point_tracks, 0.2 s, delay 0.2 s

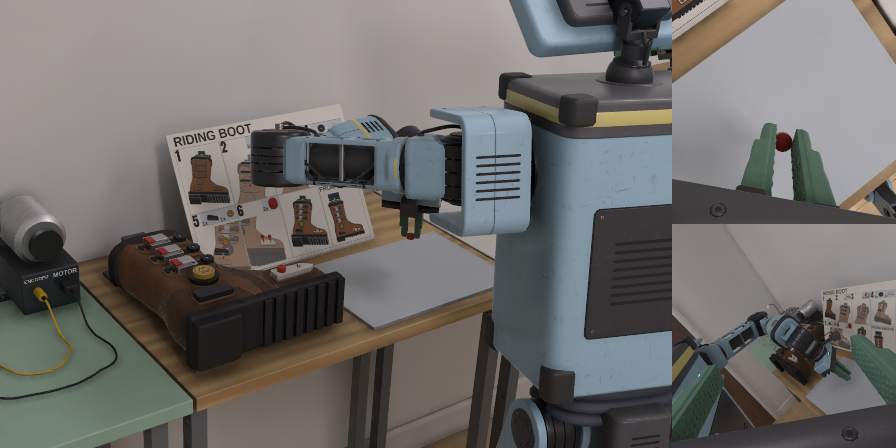R 553 -328 1939, -99 8 -12, -13 -8 99, 110. L 149 12 2064, 3 71 70, 97 15 -19, 15. Base. Camera 978, 5 -91 -42
0: (693.1, 43.1, 1.954)
1: (646.9, 44.0, 1.875)
2: (618.2, 49.9, 2.003)
10: (411.6, 184.5, 1.980)
11: (418.9, 230.5, 2.061)
12: (401.6, 227.9, 2.068)
base: (0.000, 0.000, 0.000)

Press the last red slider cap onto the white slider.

0: (693.0, 43.0, 1.953)
1: (646.8, 43.9, 1.875)
2: (618.1, 49.9, 2.003)
10: (375.4, 184.3, 1.898)
11: (380.2, 231.9, 1.980)
12: (369.9, 230.4, 1.984)
